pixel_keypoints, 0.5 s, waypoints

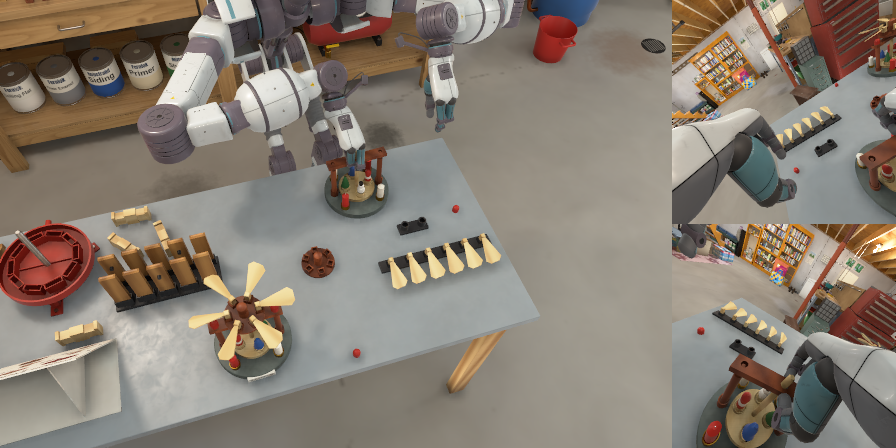R 51 -177 1486, 7 59 80, 28 76 -59, 11, tips 25 35 133, 26 78 135, 9 56 79. L 271 -287 1419, 1 60 80, -29 -77 57, 22, tips 21 -28 153, 22 -87 154, 9 -54 93. Base. Camera 1299, 0 -55 -83

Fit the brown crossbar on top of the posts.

R512363505516405502517412506t501508497i502490496m500500500 L604290500595336499599349502t500500500i500500500m500500500 B500500500
